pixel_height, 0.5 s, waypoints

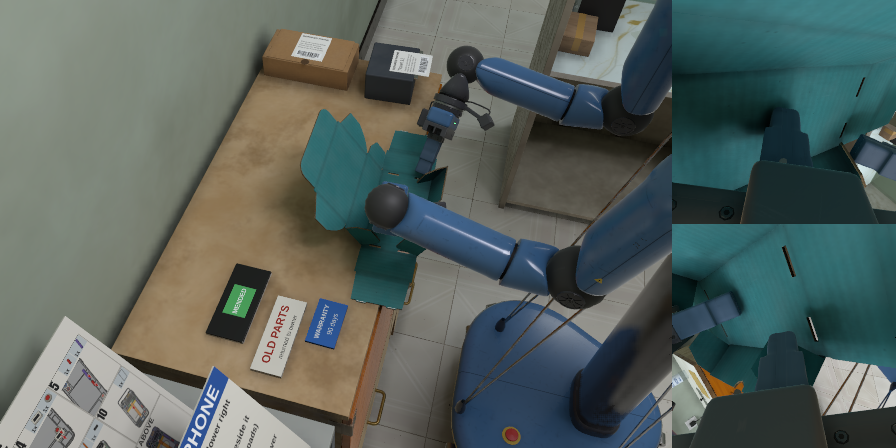R 188 1002 900, -35 69 -63, 33 72 61, 0. L 121 1023 804, 14 80 59, 20 -60 77, 0. Base. Camera 1040, 0 80 60, 100 -1 0

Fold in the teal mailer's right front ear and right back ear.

R389135038500500500500 L392213008498500499500 B500500500
